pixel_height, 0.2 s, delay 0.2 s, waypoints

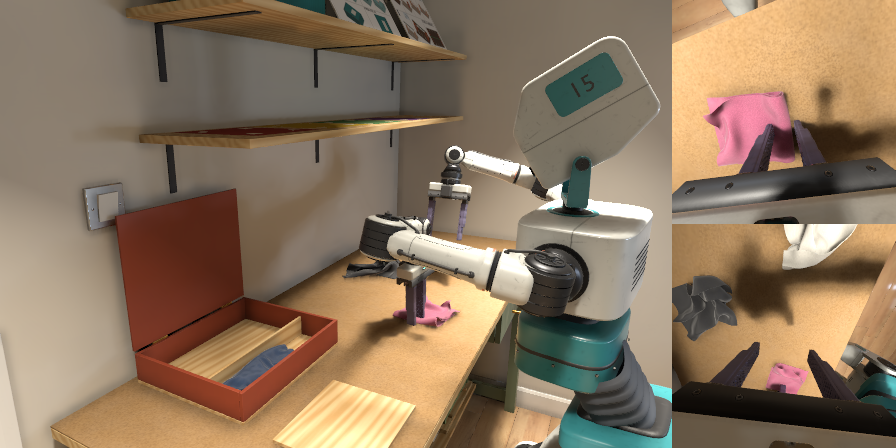R 350 425 1519, -12 97 -21, 87 0 -50, 89. L 218 582 1237, 4 100 6, -61 7 -79, 38. Base. Camera 596, 0 25 97, 100 1 0

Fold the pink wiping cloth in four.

R443234171501501500500 L416316012502500499492 B500500501
